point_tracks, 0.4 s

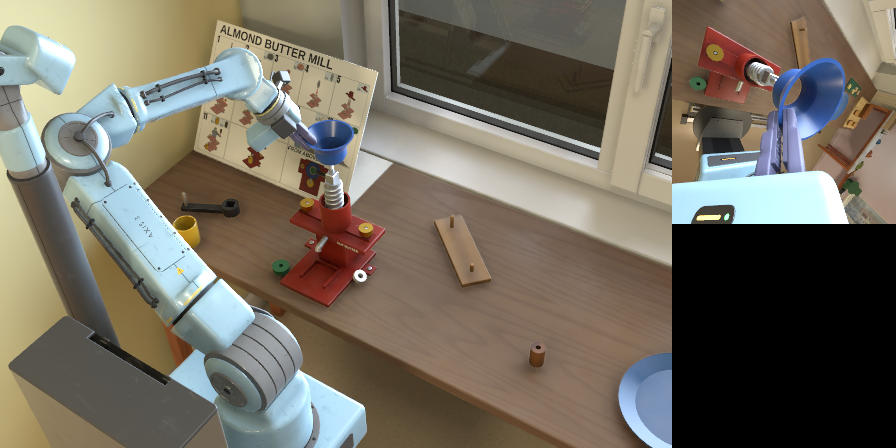R -51 -153 1595, 60 52 61, 78 -54 -32, 3. Camera 1295, -7 -73 -68
0: (264.3, 99.6, 1.522)
1: (302.3, 142.7, 1.598)
2: (312.1, 135.5, 1.591)

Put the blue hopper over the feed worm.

0: (263.9, 101.9, 1.528)
1: (302.2, 144.1, 1.605)
2: (310.6, 137.9, 1.598)
